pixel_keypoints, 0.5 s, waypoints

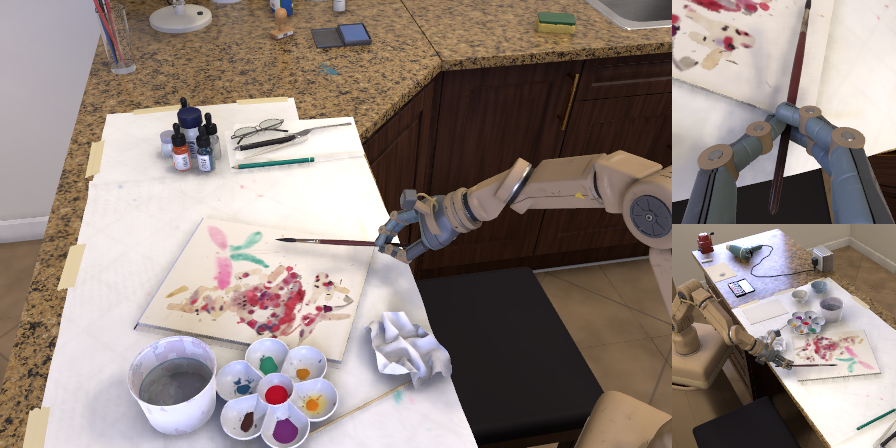R 76 30 960, -73 35 59, -4 -88 47, 0, tips 0 -6 122, 10 1 121, -10 8 123. Camera 688, 0 -77 -64

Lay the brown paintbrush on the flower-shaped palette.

R605482485540560451533538452t500508496i500497498m500490496
